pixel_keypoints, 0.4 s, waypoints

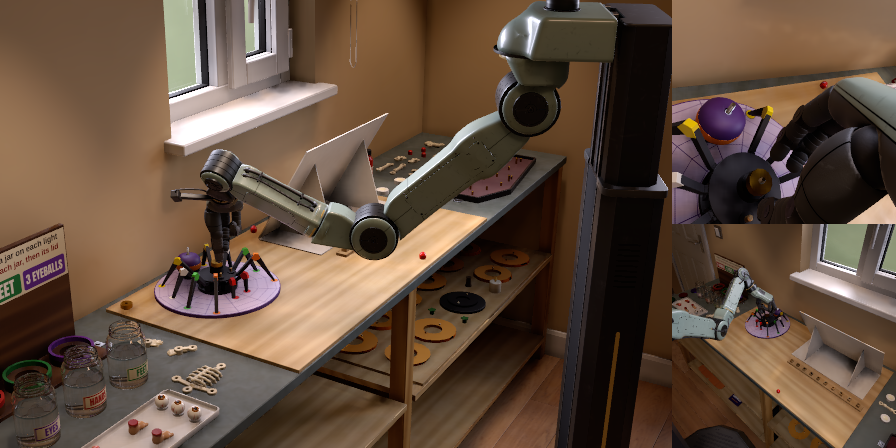R -264 58 2180, 0 93 37, -6 -37 93, 37, tips 19 28 149, 30 84 150, 8 84 150, -13 48 79. Base. Camera 979, 1 -93 -37

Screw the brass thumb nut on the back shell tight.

R378476503380555505381542502t500503500i501499500m500498500r500500501 B500500500
